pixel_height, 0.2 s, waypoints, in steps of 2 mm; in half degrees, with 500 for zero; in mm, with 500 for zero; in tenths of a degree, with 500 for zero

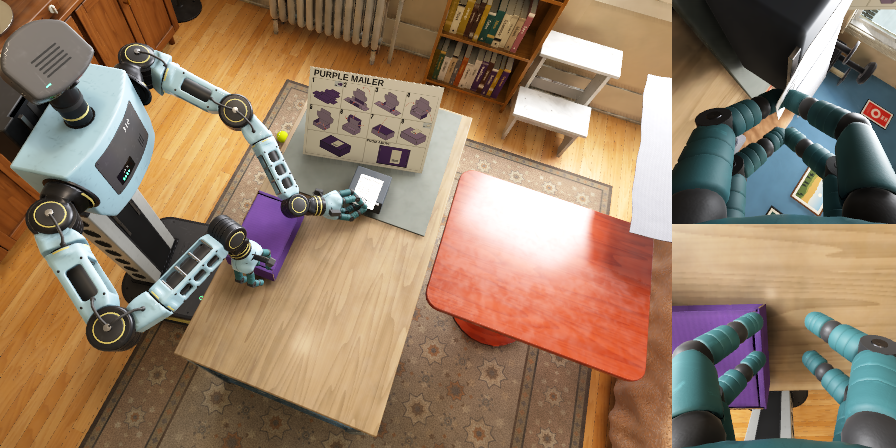R -155 1155 394, 22 97 -9, -37 0 -93, 31, tips 18 -24 131, 19 24 131, -19 24 131, -19 -24 131. L 137 1214 639, 91 35 23, 19 -83 52, 0, tips 18 5 129, 19 -5 130, -19 -4 130, -19 5 130. Base. Camera 2094, 4 90 43, 100 -5 0

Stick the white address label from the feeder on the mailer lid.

R258271470500500500501t500499500i500500500m500500500r500500501 L359202454499500501500t500475483i500534472m500536470r500465471 B500501500
